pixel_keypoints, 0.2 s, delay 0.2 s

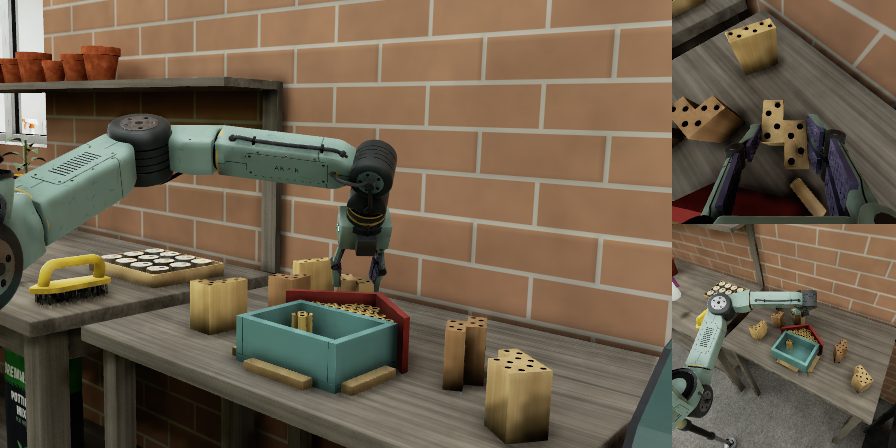R 35 93 1267, -9 73 68, 99 1 12, 55. Base. Camera 360, 3 -99 -14

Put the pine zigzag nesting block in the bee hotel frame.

R527469492501545494537545492 B500500500
